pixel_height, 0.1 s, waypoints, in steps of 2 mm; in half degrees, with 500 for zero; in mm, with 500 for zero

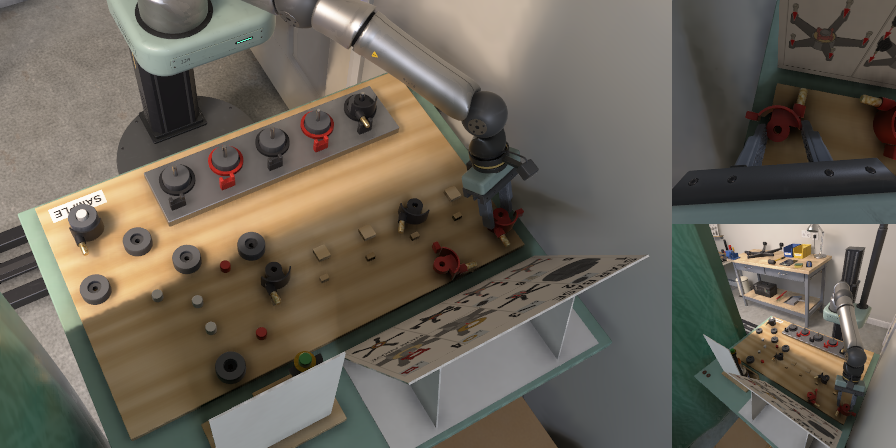R 388 1157 708, 31 90 -31, -71 0 -71, 43. Camera 1988, 6 86 50, 100 -7 0

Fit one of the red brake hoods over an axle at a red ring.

R496212416500499500489
